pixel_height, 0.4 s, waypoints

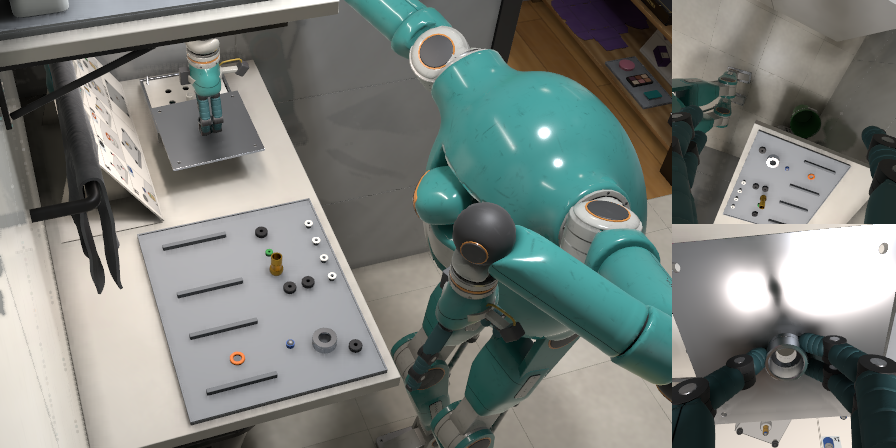R -176 1232 1393, 0 100 0, 33 0 -94, 25, tips 0 -21 145, 12 20 146, -12 21 147. L 222 1030 728, 1 100 0, -76 1 -65, 126, tips 0 75 145, 12 -74 147, -12 -74 147. Base. Camera 1350, 5 74 68, 100 -6 0

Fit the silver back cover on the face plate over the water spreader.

R193088106500500500486t500519493i500486495m500484495 L454350319 B500500500
